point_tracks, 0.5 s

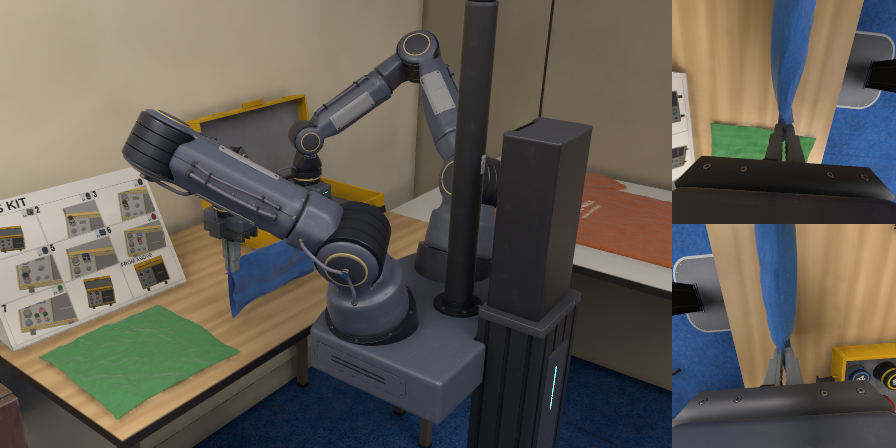R -68 14 1638, -1 92 38, -79 -24 57, 4. L -217 86 1463, 0 92 38, 79 24 -57, 4. Base. Camera 778, 0 -92 -38
0: (305.5, 180.6, 1.592)
1: (309.9, 230.4, 1.631)
2: (302.1, 227.8, 1.645)
10: (228.4, 210.8, 1.417)
11: (235.6, 265.6, 1.456)
12: (227.5, 262.5, 1.470)
base: (0.000, 0.000, 0.000)

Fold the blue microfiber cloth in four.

0: (305.5, 180.6, 1.592)
1: (310.2, 230.5, 1.631)
2: (301.8, 227.8, 1.645)
10: (228.4, 210.8, 1.417)
11: (235.5, 265.6, 1.456)
12: (227.5, 262.5, 1.470)
